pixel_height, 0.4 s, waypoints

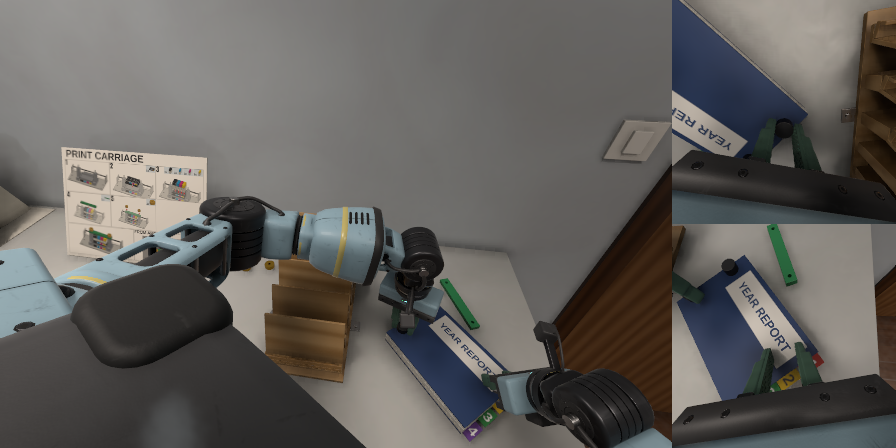R 297 572 265, -8 83 55, 99 0 14, 31. L 143 573 379, 1 100 0, -86 1 51, 24. Base. Head 40 38. Camera 619, 0 62 78, 100 0 0

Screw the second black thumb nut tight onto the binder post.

R497379044499500501499 L403324047500564500476 B500500500
